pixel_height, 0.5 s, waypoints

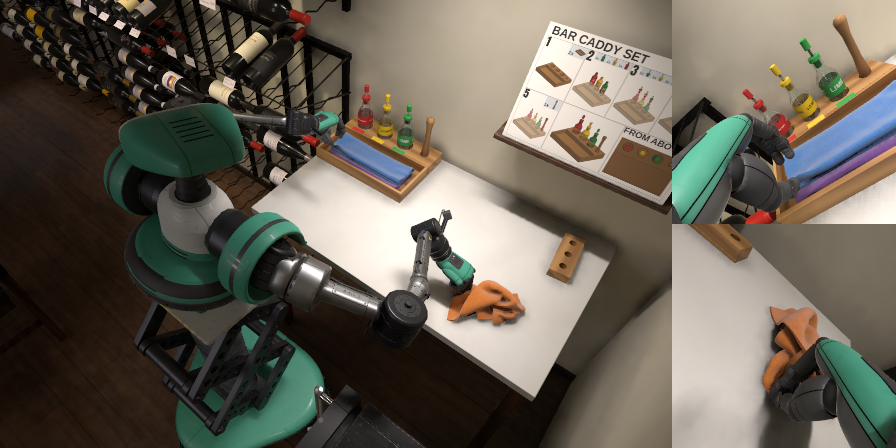R 336 1150 734, 7 100 -3, 85 -7 -53, 0, tips 14 40 125, 22 43 123, 6 51 126, -9 41 58, -21 39 53. L -12 1024 1231, 21 95 25, -62 32 -71, 22, tips 15 -28 124, 23 -65 126, 6 -66 125, -10 -40 66, -21 -39 60. Base. Camera 1169, -1 77 64, 100 1 0

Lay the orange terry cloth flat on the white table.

R454281030500500500500t507541476i495486492m498479487r499503498l500502498 L334137144500500500499t500500500i500499500m500500500r500500500l500500499 B500500500
